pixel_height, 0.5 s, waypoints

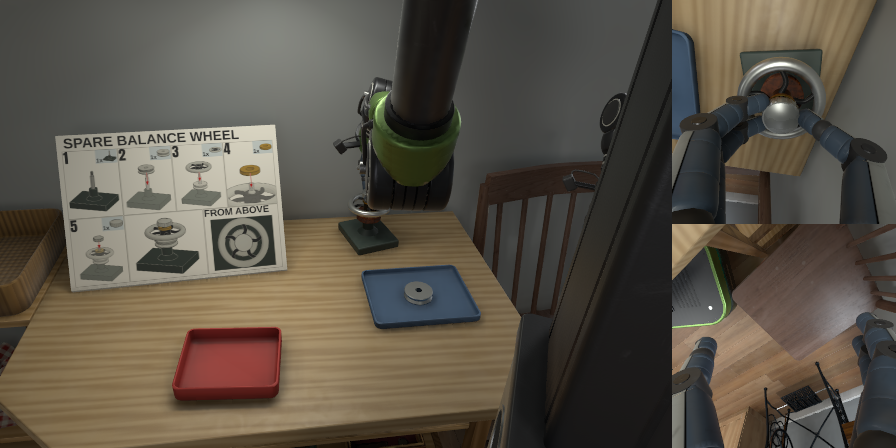R 493 520 770, 0 100 0, 37 0 93, 126, tips 0 -75 146, 12 74 147, -12 74 147. L 83 517 966, 0 100 0, -26 0 97, 26, tips 0 21 144, 12 -22 146, -12 -22 146. Base. Camera 640, 1 53 85, 100 -2 0

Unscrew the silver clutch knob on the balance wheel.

R594244119 L369189124500420500485t500473486i500526489m500526489 B500500500
